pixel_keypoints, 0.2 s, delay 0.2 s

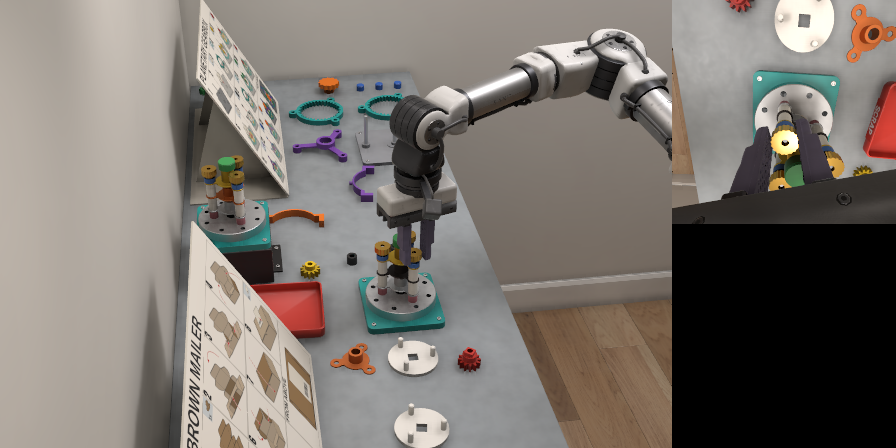R 122 45 1407, 2 84 55, -92 23 -32, 24. Base. Camera 1740, -3 -83 -55

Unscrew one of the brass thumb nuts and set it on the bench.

R581440502581531507577550497 B500500500
